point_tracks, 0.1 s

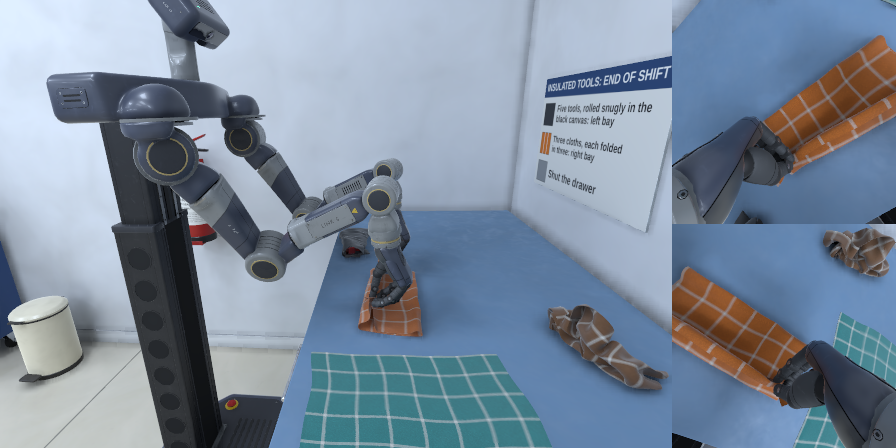R 91 159 787, -47 78 42, 86 52 0, 0, tips 16 40 125, 23 52 126, 5 50 125, -13 47 122, -27 49 110. L 132 88 1006, -50 81 29, -85 -53 0, 0, tips 14 -41 124, 21 -48 125, 3 -51 125, -13 -47 122, -27 -49 109. Base. Camera 1282, -4 -95 -30
0: (406.0, 254.6, 0.736)
1: (372.2, 292.3, 0.787)
2: (379.9, 297.0, 0.787)
3: (0.016, 0.040, 0.125)
4: (0.023, 0.052, 0.126)
5: (0.005, 0.050, 0.125)
6: (-0.013, 0.047, 0.122)
7: (-0.027, 0.049, 0.110)
10: (405.3, 219.6, 0.971)
11: (378.6, 252.4, 1.006)
12: (384.6, 256.1, 1.006)
13: (0.014, -0.041, 0.124)
14: (0.021, -0.048, 0.125)
15: (0.003, -0.051, 0.125)
16: (-0.013, -0.047, 0.122)
17: (-0.027, -0.049, 0.109)
base: (0.000, 0.000, 0.000)

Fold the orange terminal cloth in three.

0: (417.7, 261.4, 0.735)
1: (379.3, 296.0, 0.785)
2: (386.6, 301.3, 0.785)
3: (0.016, 0.055, 0.119)
4: (0.021, 0.042, 0.122)
5: (0.004, 0.048, 0.124)
10: (414.4, 224.5, 0.972)
11: (384.4, 254.8, 1.006)
12: (390.1, 258.9, 1.007)
13: (0.017, -0.052, 0.119)
14: (0.020, -0.041, 0.122)
15: (0.004, -0.048, 0.124)
16: (-0.013, -0.048, 0.122)
